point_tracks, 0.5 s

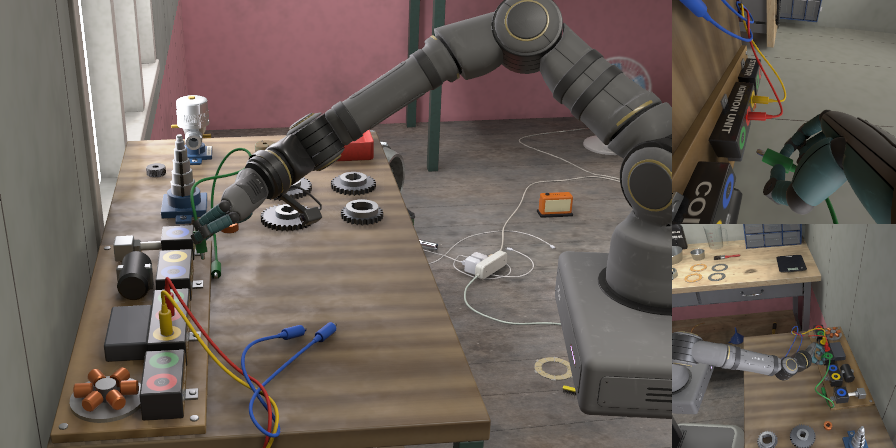R -179 22 1234, -79 60 13, -10 8 -99, 4, tips 15 26 90, 15 48 92, 5 38 53. Camera 645, 0 -90 -43
0: (267.3, 182.5, 1.219)
1: (194.6, 239.3, 1.246)
2: (190.0, 241.2, 1.222)
3: (0.015, 0.026, 0.090)
4: (0.015, 0.048, 0.092)
5: (0.005, 0.038, 0.053)

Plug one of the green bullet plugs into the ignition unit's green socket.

0: (257.1, 191.7, 1.218)
1: (179.5, 246.5, 1.232)
2: (180.6, 252.5, 1.214)
3: (0.015, 0.030, 0.089)
4: (0.016, 0.045, 0.090)
